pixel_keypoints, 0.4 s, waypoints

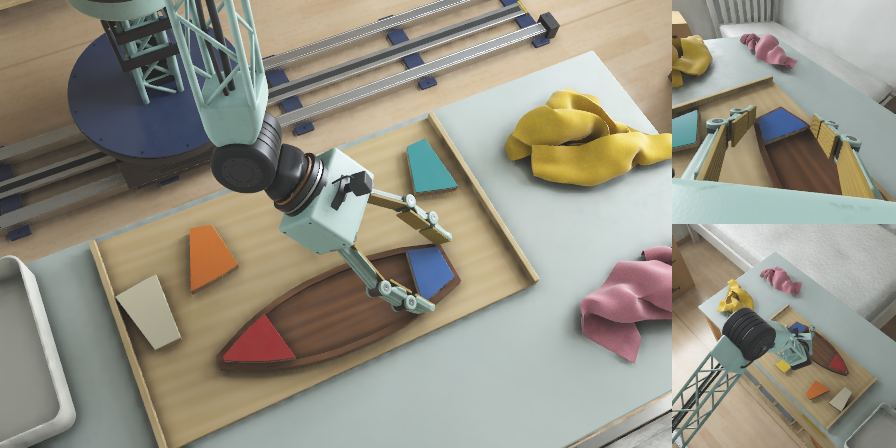R 139 68 1040, 75 49 44, -29 85 -44, 108. Camera 1804, 4 -44 -89

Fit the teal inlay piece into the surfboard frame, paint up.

R533498487601497490581617485
